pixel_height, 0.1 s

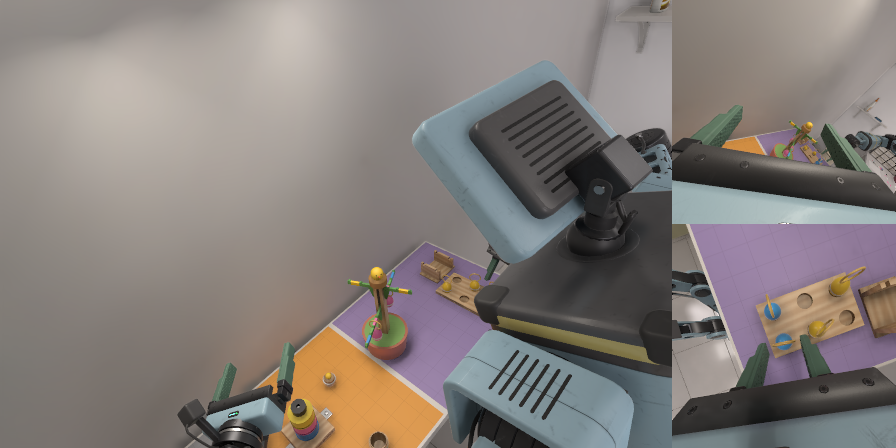R 329 878 826, -37 91 -16, -57 -9 81, 44. L -222 555 401, 3 7 100, 94 -34 -1, 110. Base. Camera 951, -9 58 81, 99 16 0

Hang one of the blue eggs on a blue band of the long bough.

R494284063500500500500 L258361397 B500500500
